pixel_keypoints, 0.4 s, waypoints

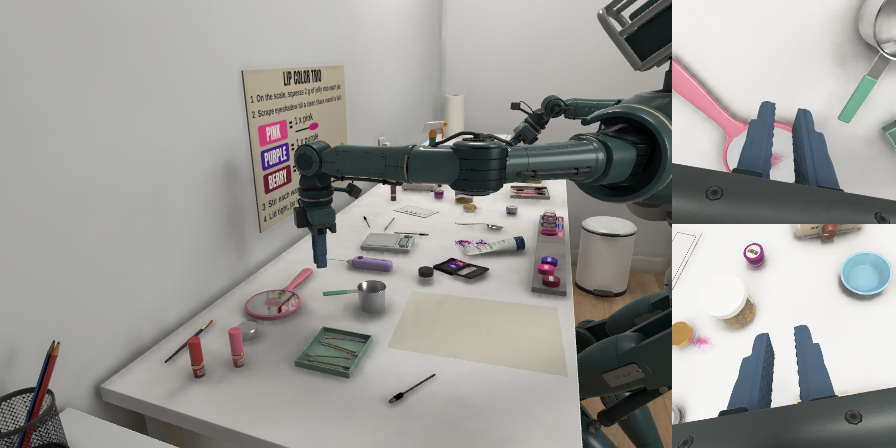R 555 -238 1552, -63 64 43, 29 -32 90, 18. L -33 73 944, 4 95 31, 26 29 -92, 16. Base. Camera 458, -5 -95 -32

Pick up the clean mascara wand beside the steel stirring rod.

R692354500663395500663391500 L480467499485556499481547499 B505500476
